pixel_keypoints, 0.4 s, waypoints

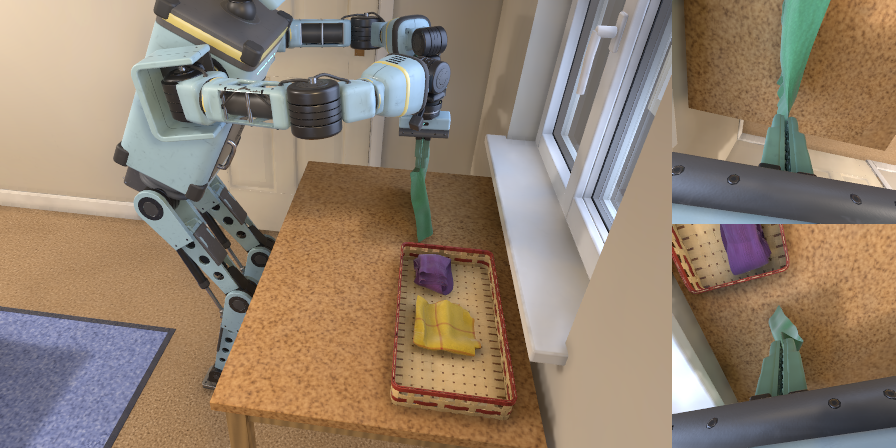R 201 -147 1227, 1 83 56, -99 -7 13, 2. L 239 -295 1439, 1 83 56, -99 -8 12, 2. Base. Camera 1561, 2 -82 -57

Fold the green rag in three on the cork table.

R543379547552445543541445545 L551318540550377538555377538 B500500500
